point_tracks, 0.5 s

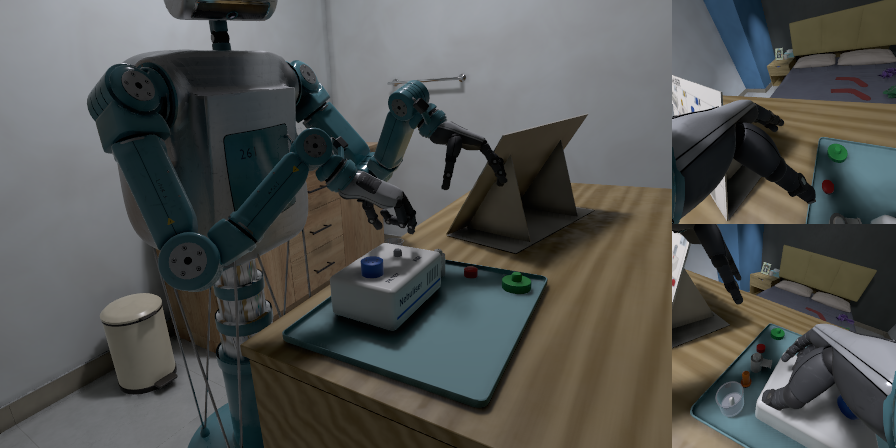R 113 4 863, 33 69 64, 83 11 -55, 35, tips 15 12 124, 15 81 126, 6 44 74. L 282 -87 904, 11 98 -17, -99 10 -6, 96, tips 15 12 123, 21 -106 124, 4 -106 125. Base. Camera 406, -8 -95 -31
0: (376.2, 178.5, 0.787)
1: (380.4, 223.5, 0.879)
2: (406.0, 226.6, 0.848)
3: (0.015, 0.012, 0.124)
4: (0.015, 0.081, 0.126)
5: (0.006, 0.044, 0.074)
10: (463.3, 125.3, 0.925)
11: (445.0, 183.3, 0.901)
12: (500.3, 177.8, 0.908)
13: (0.015, 0.012, 0.123)
14: (0.021, -0.106, 0.124)
15: (0.004, -0.106, 0.125)
base: (0.000, 0.000, 0.000)

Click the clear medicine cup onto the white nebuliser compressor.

0: (379.3, 187.5, 0.846)
1: (377.8, 229.8, 0.937)
2: (403.2, 231.6, 0.914)
5: (0.007, 0.043, 0.074)
10: (463.0, 125.5, 0.925)
11: (444.9, 183.5, 0.901)
12: (500.0, 177.9, 0.908)
